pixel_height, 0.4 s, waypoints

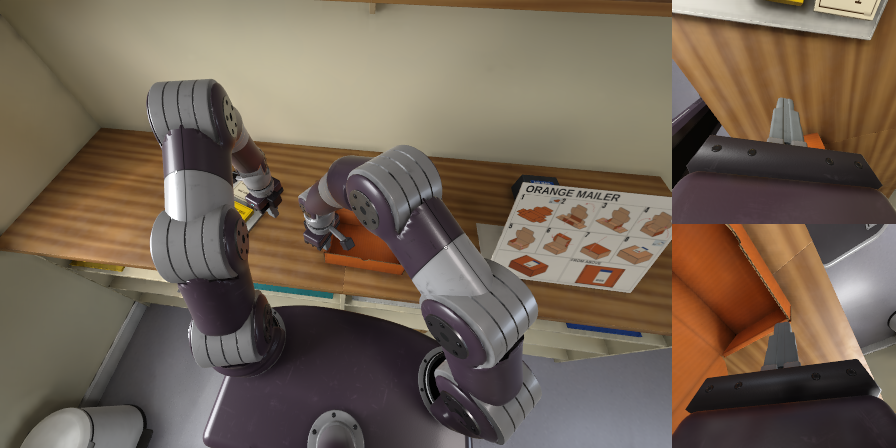R -34 676 358, 3 100 6, -53 7 -84, 0. L -195 671 468, 3 100 6, 54 -7 84, 0. Base. Head 12 58. Camera 791, 0 85 53, 100 0 0

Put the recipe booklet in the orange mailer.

R323243115500500500500 L271211119500500500500 B508577516
